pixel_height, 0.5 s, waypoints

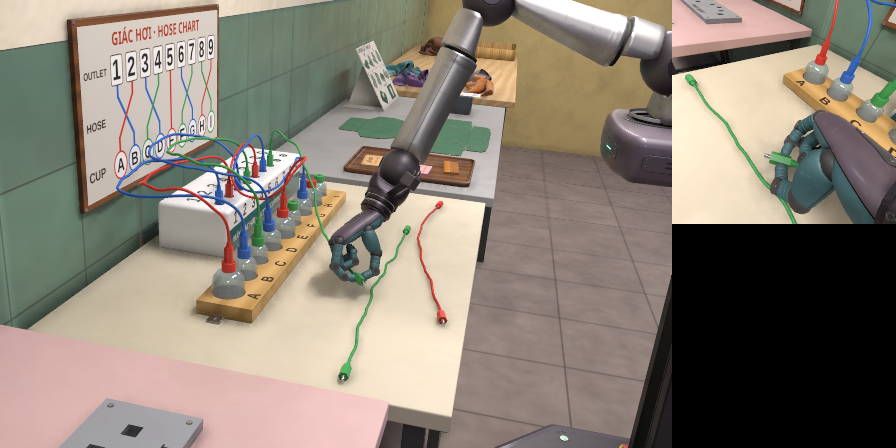R 71 541 1141, 15 89 -43, -95 0 -32, 3, tips 18 32 108, 19 55 109, 6 45 62, -10 42 56, -22 41 51. Base. Camera 566, 2 35 94, 100 -6 0

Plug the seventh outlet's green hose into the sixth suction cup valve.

R356268053502499502497t501511493i502488493m500500500r499500500l501500500 B500500500
